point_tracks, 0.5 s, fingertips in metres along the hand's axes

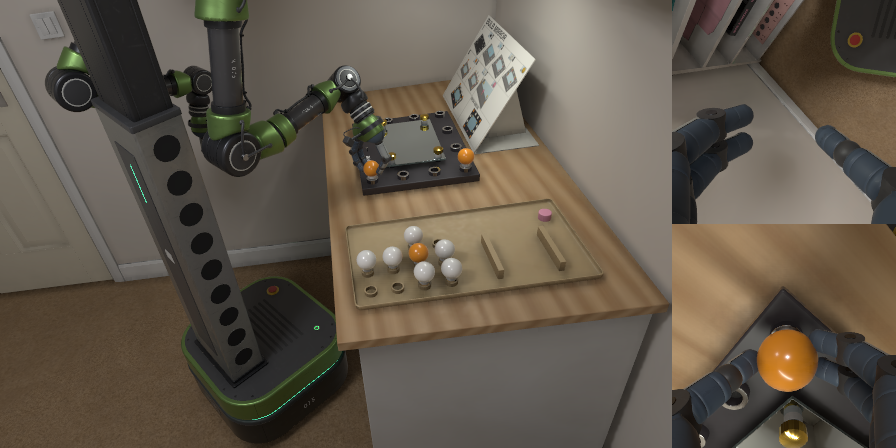R 97 -153 1372, 12 78 61, -75 -33 58, 35, tips 0 -25 144, 12 26 146, -12 28 146. L -357 -247 1635, 41 54 74, -65 74 -19, 46, tips 0 32 145, 12 -31 147, -12 -30 147. Base. Camera 1594, -12 -79 -61
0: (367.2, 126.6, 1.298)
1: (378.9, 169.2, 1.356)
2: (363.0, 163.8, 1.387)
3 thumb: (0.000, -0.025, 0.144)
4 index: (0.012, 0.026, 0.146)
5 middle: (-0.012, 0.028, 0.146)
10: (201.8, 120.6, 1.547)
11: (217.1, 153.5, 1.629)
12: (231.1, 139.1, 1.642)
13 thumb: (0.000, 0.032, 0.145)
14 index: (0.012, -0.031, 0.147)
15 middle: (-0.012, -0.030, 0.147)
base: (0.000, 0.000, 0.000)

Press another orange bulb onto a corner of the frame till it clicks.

0: (367.1, 126.7, 1.299)
1: (381.3, 170.1, 1.352)
2: (360.7, 163.1, 1.392)
3 thumb: (0.000, -0.035, 0.144)
4 index: (0.012, 0.035, 0.146)
5 middle: (-0.012, 0.035, 0.146)
10: (201.9, 120.6, 1.547)
11: (217.1, 153.6, 1.629)
12: (231.1, 139.1, 1.642)
13 thumb: (0.000, 0.033, 0.146)
15 middle: (-0.012, -0.031, 0.146)
